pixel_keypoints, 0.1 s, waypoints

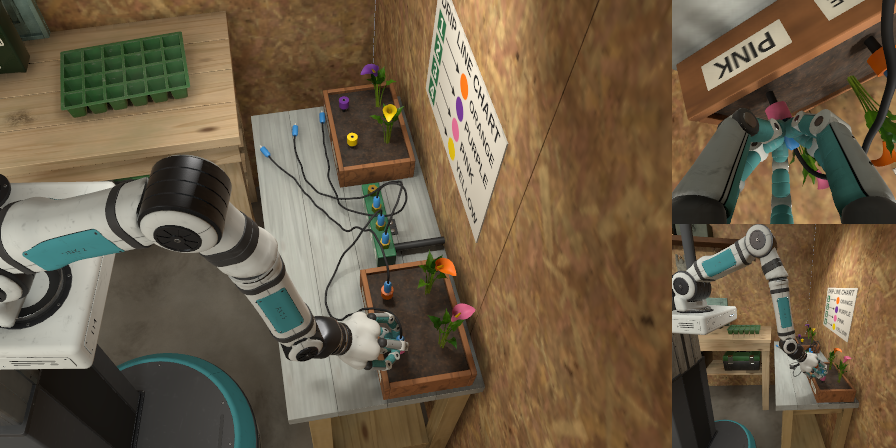R 117 237 1301, 71 17 68, 62 -62 -49, 9, tips 0 -7 142, 9 -1 142, 13 9 144, -12 9 144, -9 -1 142. Base. Camera 1342, -2 -54 -84

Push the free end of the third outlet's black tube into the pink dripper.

R516672503553682502561672505t500508494i484504488m484484485r516483484l517503487 B501500500
